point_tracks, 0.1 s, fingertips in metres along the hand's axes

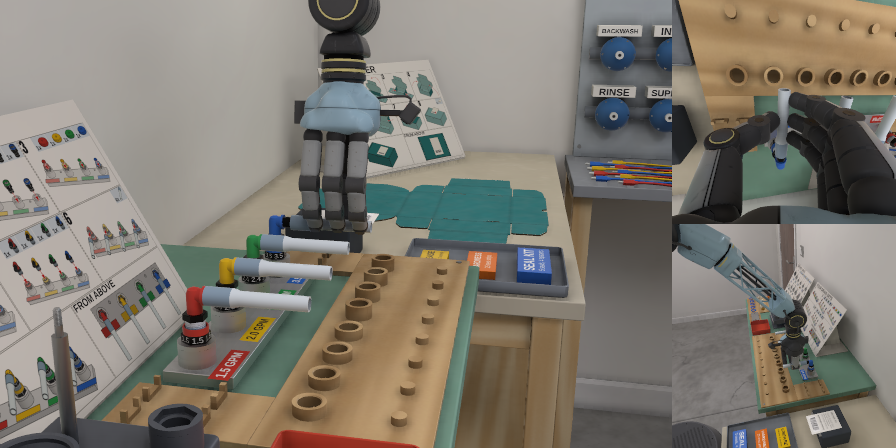R 6 -12 1056, -2 99 11, -22 10 -97, 8, tips 0 -18 175, 30 14 178, 0 14 177, -30 14 178. Camera 375, 0 -96 -28
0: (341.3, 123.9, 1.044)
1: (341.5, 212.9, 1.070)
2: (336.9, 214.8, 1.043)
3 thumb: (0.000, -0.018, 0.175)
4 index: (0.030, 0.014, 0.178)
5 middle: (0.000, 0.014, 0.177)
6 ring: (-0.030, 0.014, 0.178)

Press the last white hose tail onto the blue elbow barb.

0: (332.6, 123.8, 1.046)
1: (331.9, 212.9, 1.068)
2: (328.6, 214.2, 1.049)
3 thumb: (0.000, 0.012, 0.160)
4 index: (0.030, -0.005, 0.170)
5 middle: (0.000, -0.001, 0.170)
6 ring: (-0.030, -0.002, 0.171)
